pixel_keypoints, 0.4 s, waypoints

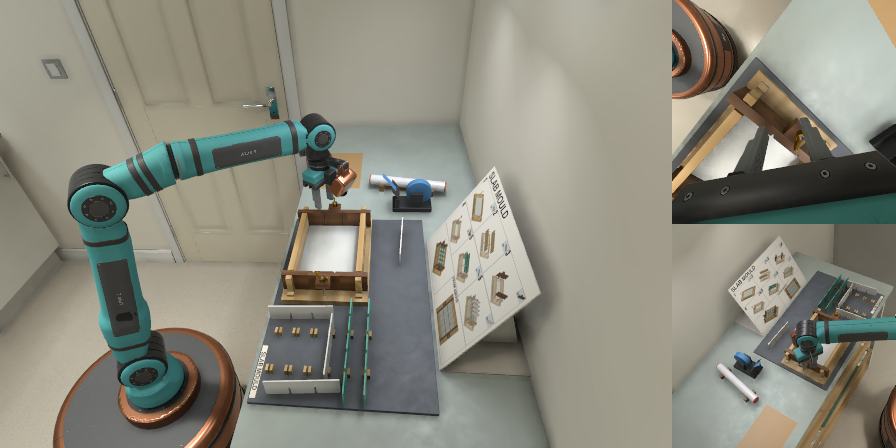R -36 -72 1258, 7 77 63, 62 -53 58, 45. Camera 845, -7 -77 -63

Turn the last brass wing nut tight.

R495415494492476491505456499
